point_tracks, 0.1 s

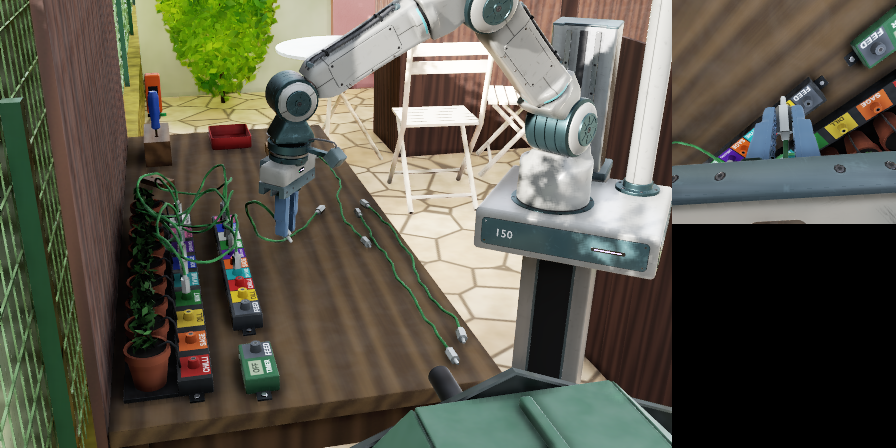R -85 3 1316, -7 90 42, -42 36 -84, 15. Base. Camera 699, 0 -92 -39
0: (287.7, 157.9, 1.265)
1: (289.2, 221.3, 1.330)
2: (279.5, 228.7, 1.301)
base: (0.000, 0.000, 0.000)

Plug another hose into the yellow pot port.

0: (272.2, 163.5, 1.250)
1: (260.7, 226.4, 1.311)
2: (256.4, 231.0, 1.294)
